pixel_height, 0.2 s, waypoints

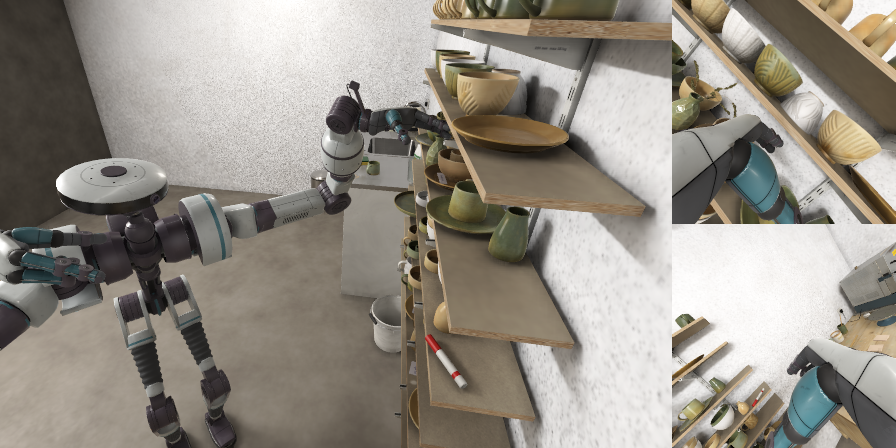R -411 368 501, 84 33 43, 48 -5 -88, 83, tips 21 -14 152, 22 126 154, 8 54 99. L 241 256 910, 52 19 -83, -85 6 -52, 119, tips 21 13 152, 30 -130 154, 6 -130 154. Camera 641, 1 50 86, 100 -2 0

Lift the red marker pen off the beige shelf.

R093256273500500500499t500500500i500504498m500500494 L425133385
